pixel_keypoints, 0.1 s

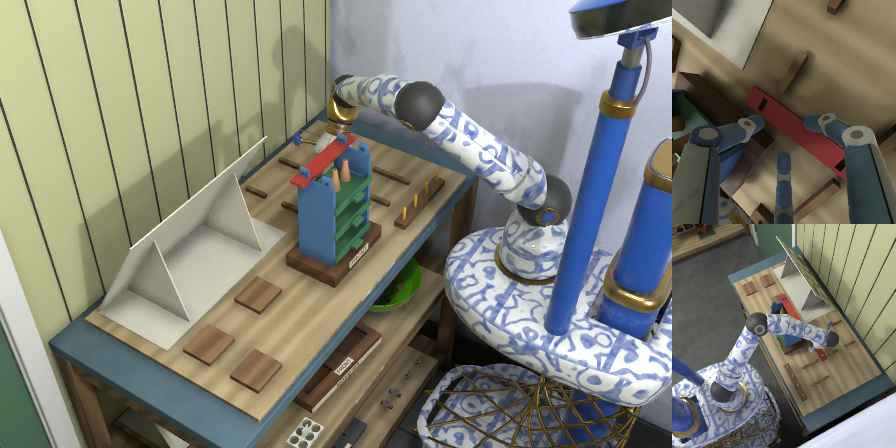R -29 -76 1930, -22 91 35, 47 -21 86, 53, tips 0 -34 147, 30 17 147, -30 17 147. Base. Camera 1290, 0 -75 -67

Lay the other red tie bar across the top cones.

R498389506478464504495455507t500500500i500500500m500500500
